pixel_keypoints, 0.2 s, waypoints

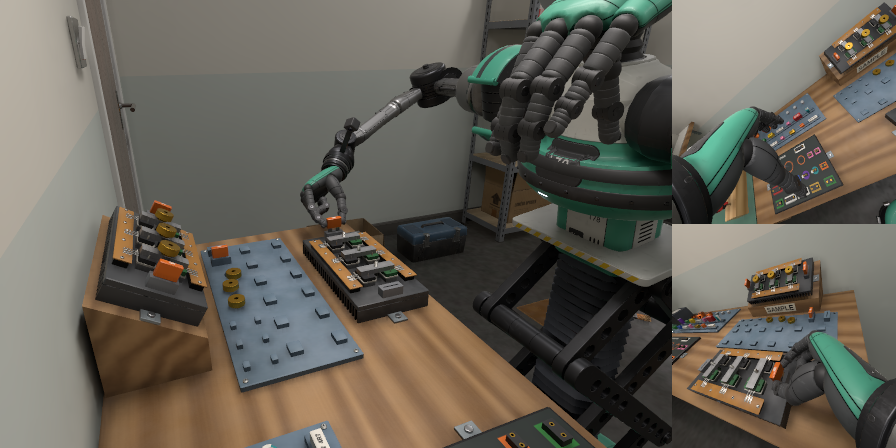R -9 -8 872, 33 82 -46, -92 16 -37, 13, tips 15 27 124, 15 66 125, 7 45 63, -10 43 56, -22 42 51. L 181 -72 355, 0 93 38, 92 -15 36, 96, tips 15 12 123, 21 -106 124, 4 -106 125, -13 -107 122, -28 -104 102. Base. Camera 387, 0 -93 -38

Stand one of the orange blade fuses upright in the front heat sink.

R476422499499491496490493502t500514497i502486496m500500500r500500500l500500500 L752127500 B500500500
